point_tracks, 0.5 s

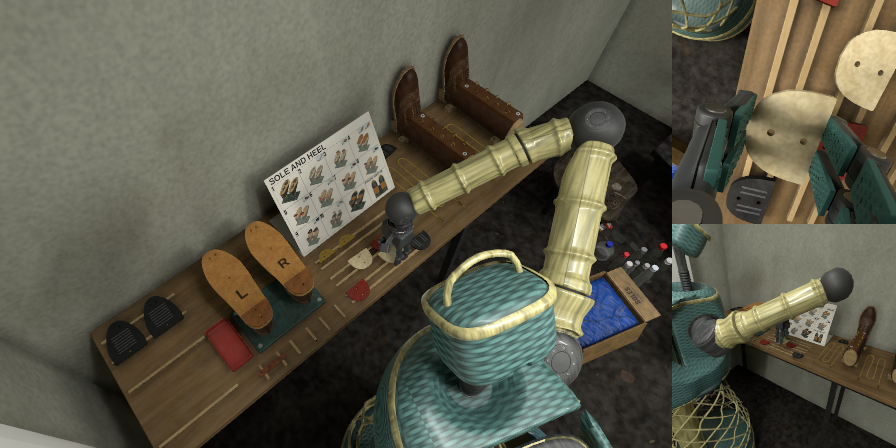R 176 83 1381, 2 53 84, -64 -64 42, 54. Base. Camera 1299, -3 -54 -84
0: (396.3, 229.5, 1.280)
1: (401.0, 258.1, 1.366)
2: (384.1, 242.0, 1.397)
base: (0.000, 0.000, 0.000)

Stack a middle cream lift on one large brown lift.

0: (363.5, 231.3, 1.198)
1: (369.8, 260.7, 1.285)
2: (354.4, 245.4, 1.313)
